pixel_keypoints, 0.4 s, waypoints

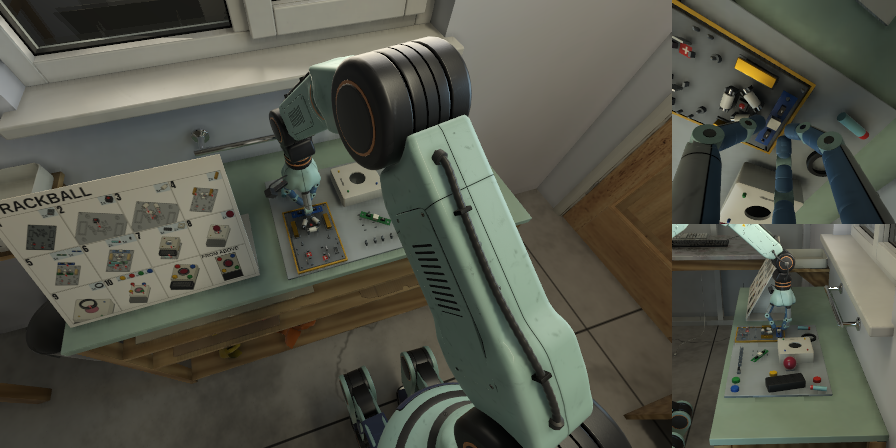R -83 -59 811, 0 55 84, -28 -80 53, 18, tips 0 -32 147, 8 5 147, -8 5 147. Base. Head -17 57. Camera 698, 0 -54 -84

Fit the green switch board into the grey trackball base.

R515417476514475476515455483t500500500i500500500m500500500 B500500500
